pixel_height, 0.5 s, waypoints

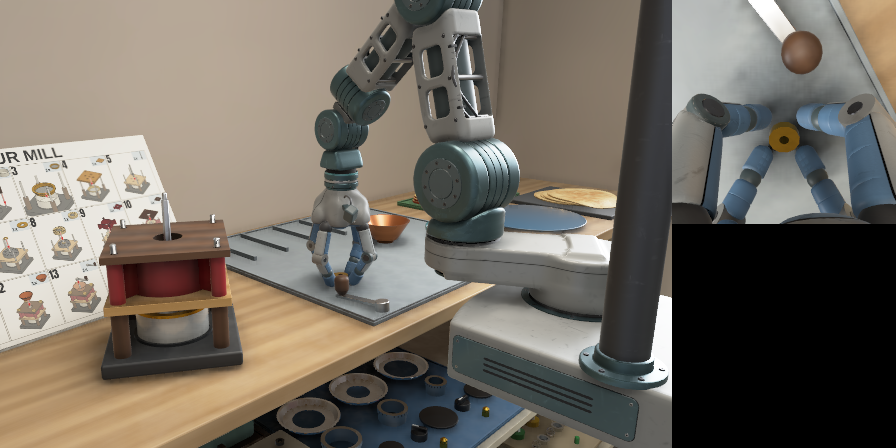R 9 372 1054, 0 100 0, -81 0 59, 38, tips 0 -28 157, 29 0 158, 0 29 157, -29 0 157. Base. Camera 397, 0 26 97, 100 0 0

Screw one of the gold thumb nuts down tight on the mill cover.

R340273024500500500483t500508500i493500499m500490500r508500500 B500500500
